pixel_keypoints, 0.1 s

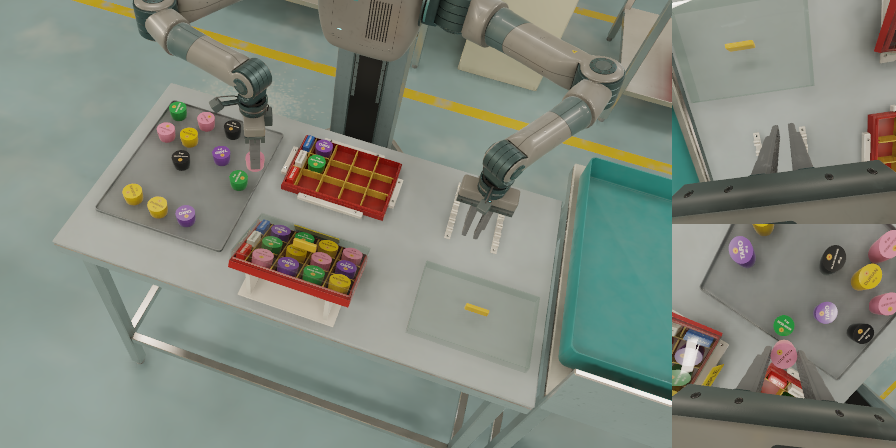R -208 -173 1535, -9 57 81, -14 -82 56, 46. L 330 17 1464, -9 57 81, -95 -30 11, 17. Base. Camera 1277, 8 -57 -81

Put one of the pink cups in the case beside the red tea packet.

R450353505451415506448389503 L647465500626506500641513500 B500500500
